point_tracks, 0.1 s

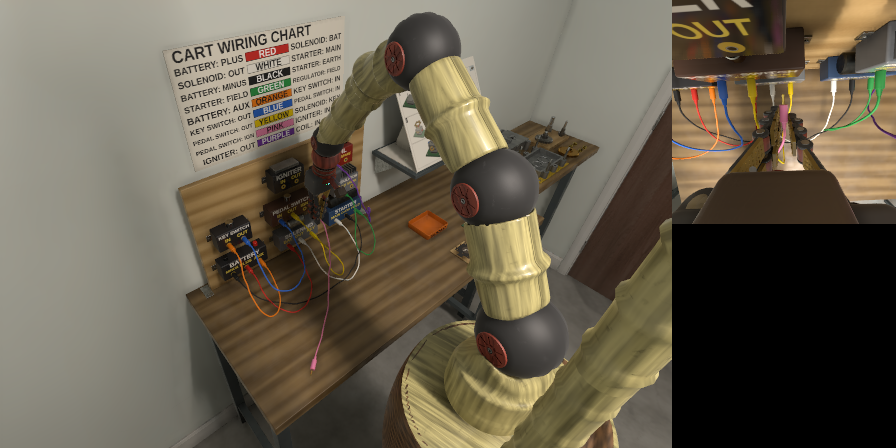R -54 -29 1170, -13 64 75, 78 -40 47, 11. Camera 1833, 1 -76 -65
0: (320.9, 184.8, 1.079)
1: (312.8, 215.4, 1.162)
2: (321.2, 211.3, 1.177)

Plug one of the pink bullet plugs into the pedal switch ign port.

0: (318.4, 183.7, 1.087)
1: (311.9, 213.2, 1.173)
2: (317.1, 210.6, 1.182)
